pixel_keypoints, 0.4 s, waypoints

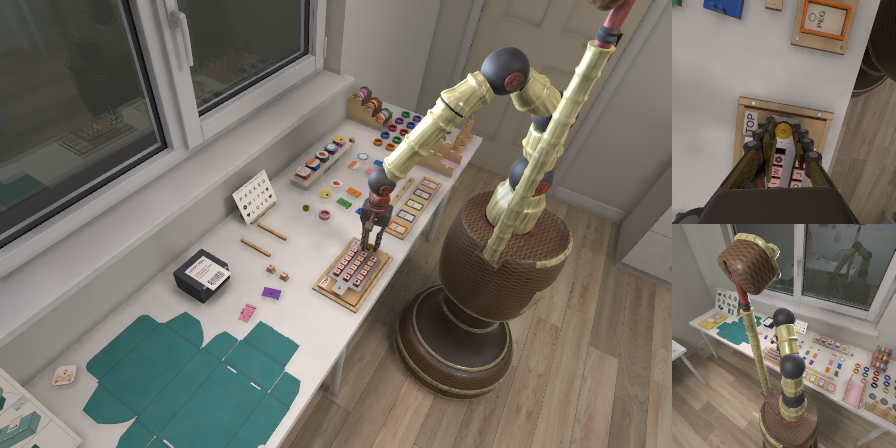R 117 69 1384, -6 69 72, 94 28 -19, 23. Base. Camera 1085, 7 -69 -72

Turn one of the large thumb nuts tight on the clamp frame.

R538492500529525502537533498 B500500500
